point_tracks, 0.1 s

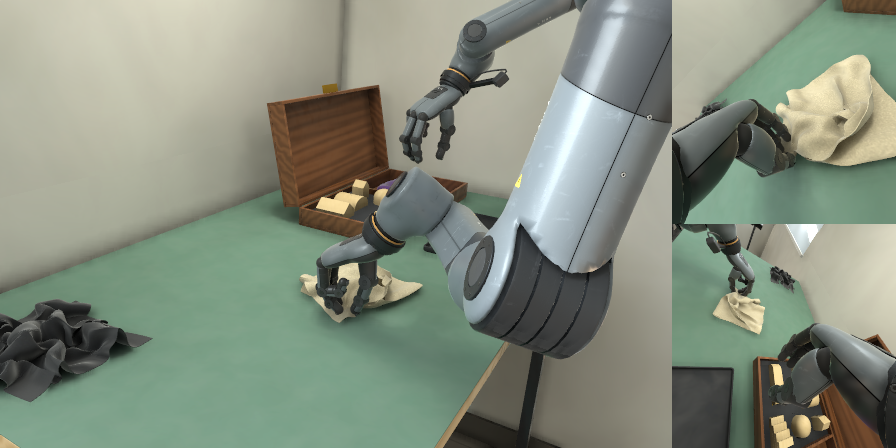R 187 -142 1167, -3 94 35, -90 12 -42, 40, tips 17 19 124, 26 75 125, 6 75 125, -13 40 67. L 17 124 906, -3 94 35, 89 18 -41, 13, tips 17 -32 124, 25 -67 125, 6 -56 125, -13 -41 66. Base. Camera 1224, 4 -94 -34
0: (433.0, 92.0, 1.125)
1: (439.7, 151.3, 1.179)
2: (415.0, 153.5, 1.154)
3: (0.017, 0.019, 0.124)
4: (0.026, 0.075, 0.125)
5: (0.006, 0.075, 0.125)
6: (-0.013, 0.040, 0.067)
10: (348.8, 231.1, 0.865)
11: (355.4, 304.9, 0.900)
12: (336.7, 300.0, 0.913)
13: (0.017, -0.032, 0.124)
14: (0.025, -0.067, 0.125)
15: (0.006, -0.056, 0.125)
16: (-0.013, -0.041, 0.066)
base: (0.000, 0.000, 0.000)

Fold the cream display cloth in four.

0: (432.9, 91.9, 1.125)
1: (439.6, 151.3, 1.180)
2: (414.9, 153.4, 1.154)
4: (0.026, 0.076, 0.125)
6: (-0.013, 0.041, 0.066)
10: (349.1, 233.5, 0.865)
11: (353.8, 306.8, 0.901)
12: (339.6, 303.1, 0.911)
13: (0.017, -0.036, 0.124)
14: (0.025, -0.065, 0.125)
15: (0.006, -0.050, 0.125)
